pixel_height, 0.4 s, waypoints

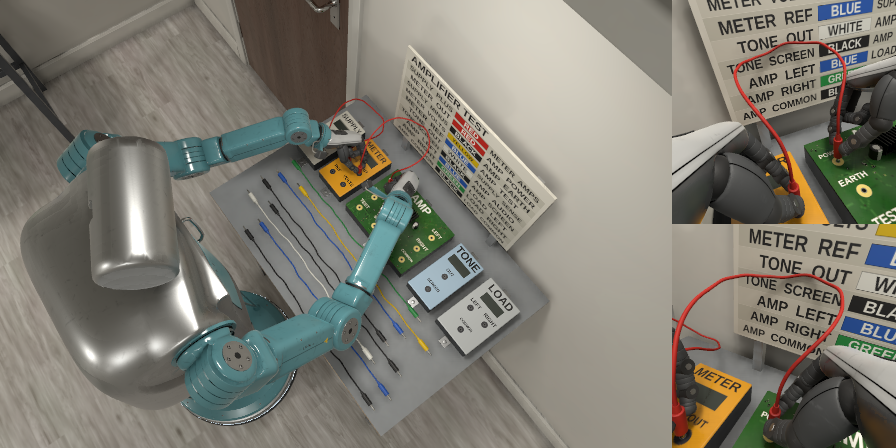R 146 1273 611, -31 85 43, 79 -2 61, 0, tips 16 37 124, 16 58 125, 6 45 64. L 60 1274 661, 33 85 -41, -80 2 -60, 0, tips 16 -37 124, 17 -58 125, 6 -45 64. Base. Camera 1348, 0 93 36, 100 0 0

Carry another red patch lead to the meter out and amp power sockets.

R389183069499500500501t501517494i503482493m500500499 L357166069500500500501t502481493i503519492m500500499 B500500500
